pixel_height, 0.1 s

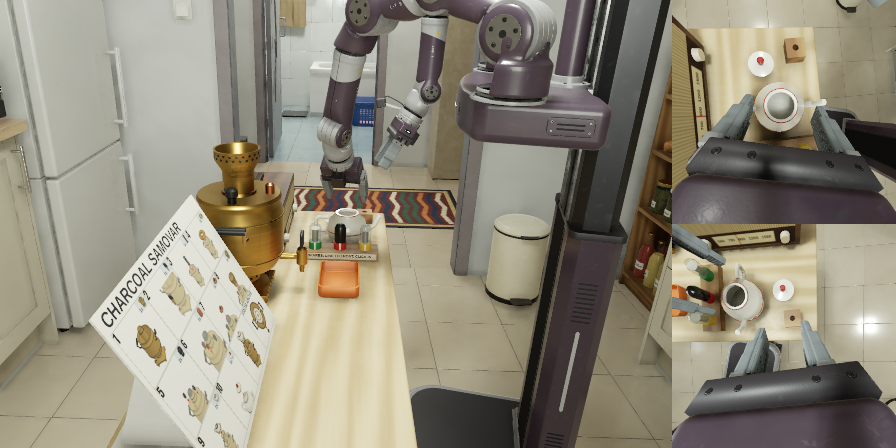R 137 424 1477, -49 87 -5, -11 0 99, 46. L 38 474 1344, 16 84 52, 96 -1 -28, 82. Base. Camera 608, 1 38 92, 100 -2 0

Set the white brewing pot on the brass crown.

R381160185500500500500 L347197120 B500500500
